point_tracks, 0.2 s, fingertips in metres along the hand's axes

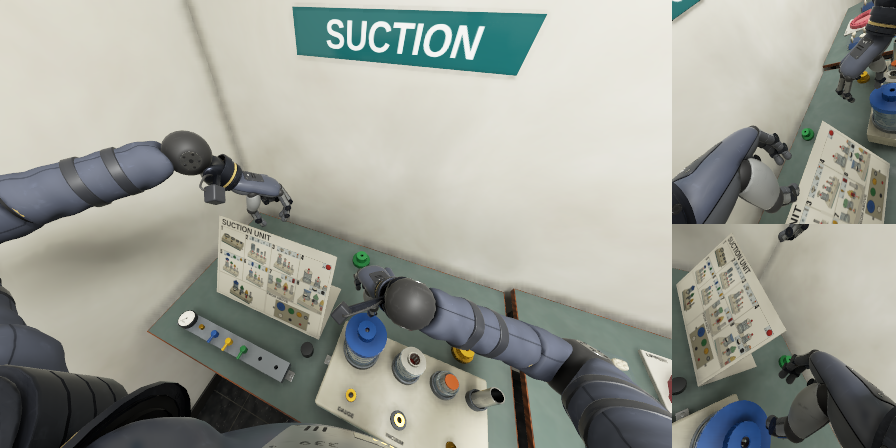R 73 181 545, 0 69 73, -22 -71 67, 54, tips 15 12 124, 24 81 125, 6 81 125, -10 40 66, -22 39 59. L -155 -14 550, 0 68 73, -88 35 -33, 34, tips 15 -22 125, 24 -71 125, 7 -71 126, -10 -41 65, -21 -39 60. Base. Camera 1543, 0 -68 -73
0: (370.5, 271.3, 0.458)
1: (370.0, 312.2, 0.521)
2: (360.5, 283.9, 0.570)
3 thumb: (0.015, 0.012, 0.124)
4 index: (0.024, 0.081, 0.125)
5 middle: (0.006, 0.081, 0.125)
6 ring: (-0.010, 0.040, 0.066)
7 little: (-0.022, 0.039, 0.059)
10: (260.2, 176.4, 0.463)
11: (261.3, 221.0, 0.542)
12: (282.4, 213.5, 0.559)
13 thumb: (0.015, -0.022, 0.125)
14 index: (0.024, -0.071, 0.125)
15 middle: (0.007, -0.071, 0.126)
16 ring: (-0.010, -0.041, 0.065)
17 little: (-0.021, -0.039, 0.060)
base: (0.000, 0.000, 0.000)

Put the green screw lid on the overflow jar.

0: (367.9, 255.6, 0.506)
1: (369.0, 294.0, 0.571)
2: (357.1, 270.1, 0.618)
3 thumb: (0.014, 0.013, 0.125)
10: (260.3, 176.4, 0.463)
11: (261.3, 221.1, 0.542)
12: (282.4, 213.6, 0.559)
16 ring: (-0.010, -0.040, 0.065)
